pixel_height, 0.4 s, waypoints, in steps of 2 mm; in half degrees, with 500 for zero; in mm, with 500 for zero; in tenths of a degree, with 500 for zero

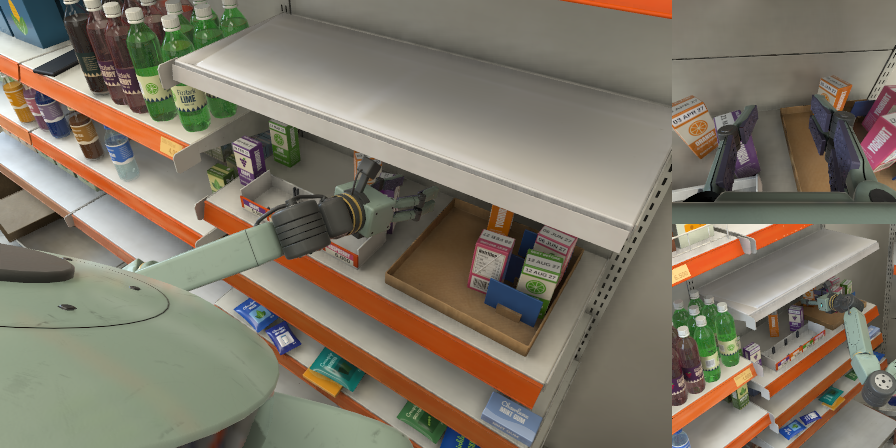R 110 524 668, 72 25 65, 67 0 -74, 62. Base. Camera 1417, -2 67 75, 100 4 0

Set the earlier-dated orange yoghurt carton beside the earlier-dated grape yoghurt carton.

R440183449500552500500 B500500500
